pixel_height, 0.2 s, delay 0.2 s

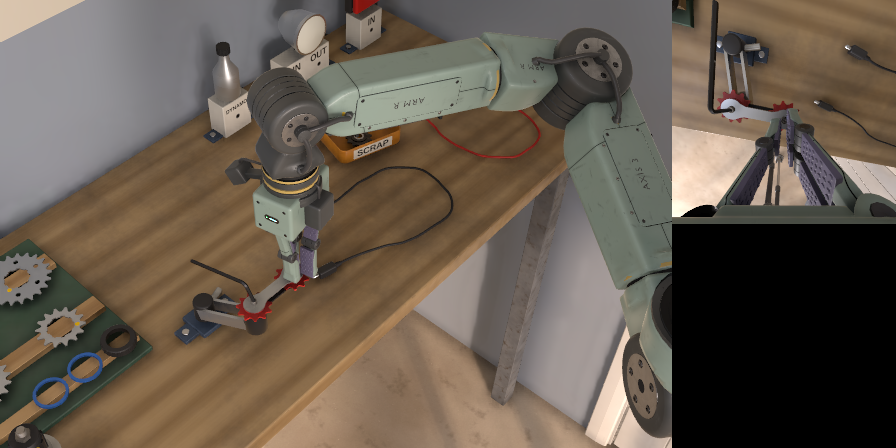R -51 842 730, 0 100 0, 51 0 86, 6. Camera 940, 0 72 69, 100 0 0

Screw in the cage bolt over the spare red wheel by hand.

R291266098500606500494
